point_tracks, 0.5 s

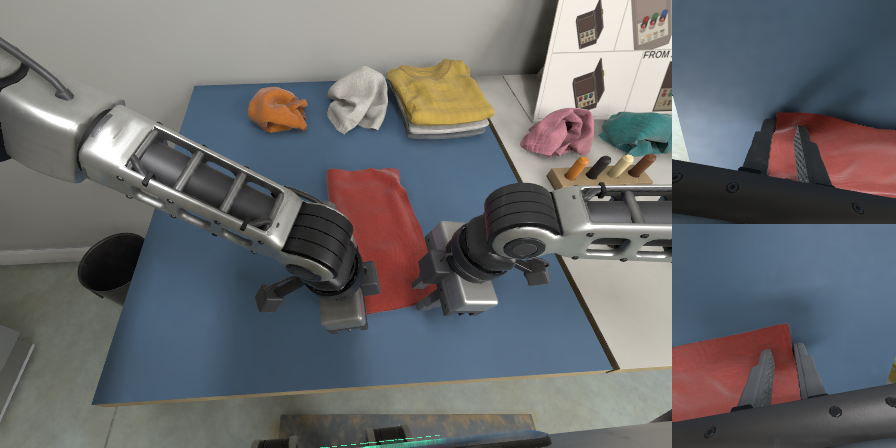R 132 106 499, -25 52 82, 8 85 -52, 23. L 30 120 489, 24 49 84, -7 -85 52, 24. Base. Head -5 55. Camera 544, 0 -58 -82
0: (467.8, 258.6, 0.401)
1: (419.1, 279.4, 0.510)
2: (425.2, 306.9, 0.488)
10: (336.3, 274.7, 0.388)
11: (353.9, 289.8, 0.500)
12: (357.1, 318.6, 0.477)
base: (0.000, 0.000, 0.000)
head: (-0.088, 0.959)

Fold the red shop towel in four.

0: (464.8, 254.3, 0.407)
1: (418.5, 279.5, 0.514)
2: (422.5, 298.1, 0.498)
10: (336.1, 269.6, 0.393)
11: (353.6, 289.2, 0.502)
12: (355.8, 309.3, 0.486)
